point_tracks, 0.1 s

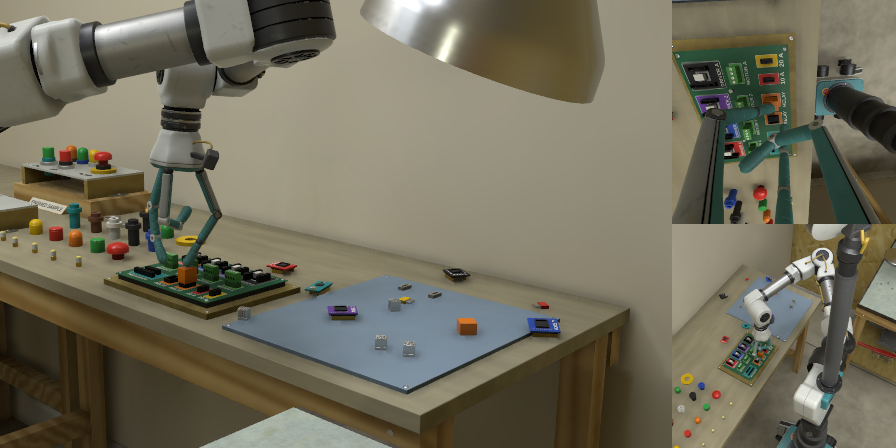R -254 55 1380, -10 98 20, -96 -4 -26, 46, tips 0 -23 199, -38 -22 123, -19 11 200. Base. Camera 418, 2 -98 -22
0: (175.9, 182.4, 1.356)
1: (192.6, 259.4, 1.388)
2: (149.2, 257.9, 1.371)
3: (0.000, -0.023, 0.199)
4: (-0.038, -0.022, 0.123)
5: (-0.019, 0.011, 0.200)
base: (0.000, 0.000, 0.000)

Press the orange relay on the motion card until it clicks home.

0: (178.3, 187.3, 1.358)
1: (195.6, 264.5, 1.391)
2: (147.6, 262.1, 1.372)
3: (0.000, -0.033, 0.201)
5: (-0.019, 0.011, 0.201)
